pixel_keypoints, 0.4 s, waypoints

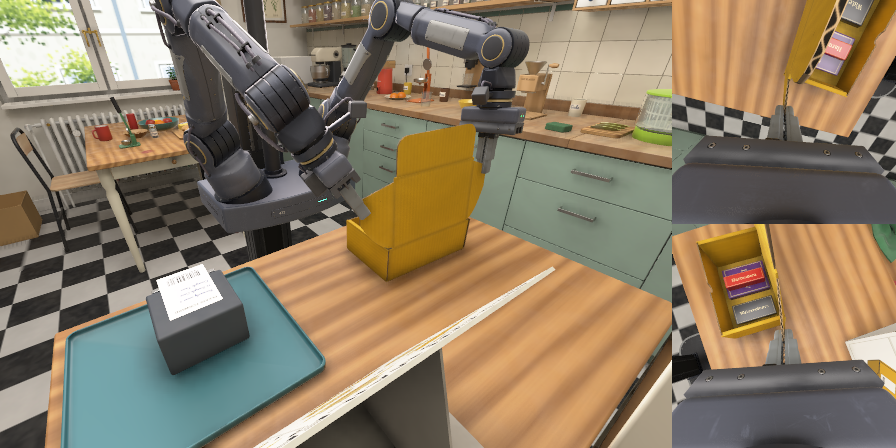R 43 -24 557, 55 67 50, 31 40 -87, 2. L 316 -122 689, 1 92 39, -69 -27 67, 2. Base. Camera 419, -2 -87 -49

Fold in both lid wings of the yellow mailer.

R485385637522465559520469569 L633326531624412515632412532 B500500500
